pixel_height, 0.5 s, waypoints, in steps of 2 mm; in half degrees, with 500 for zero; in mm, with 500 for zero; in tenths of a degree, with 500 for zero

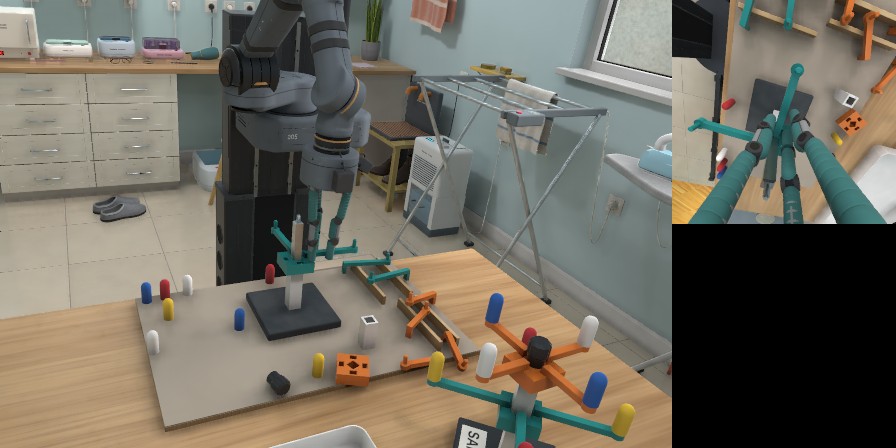R 12 499 935, -3 100 -3, 99 3 -11, 26. Base. Camera 1467, 4 43 90, 100 -9 0

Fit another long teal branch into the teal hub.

R326230503500500500500 B500499500
